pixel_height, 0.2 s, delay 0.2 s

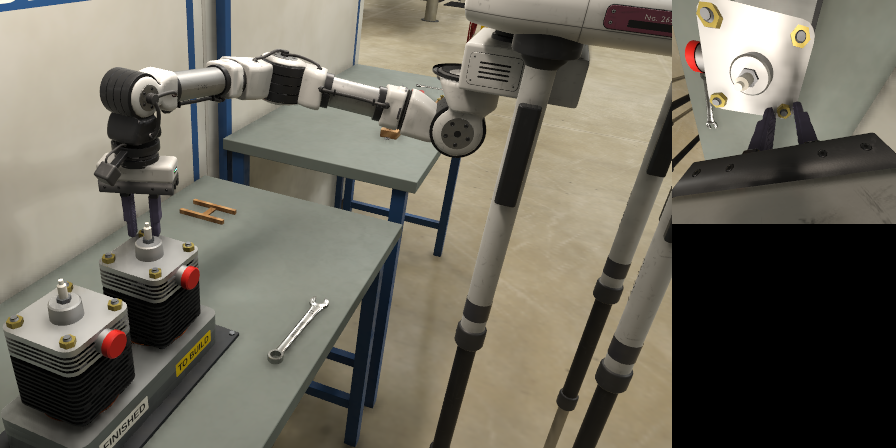R -275 473 806, 0 100 0, -100 0 -5, 26. Base. Camera 695, 4 48 88, 100 -8 0

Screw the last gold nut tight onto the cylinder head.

R143227222500498500474
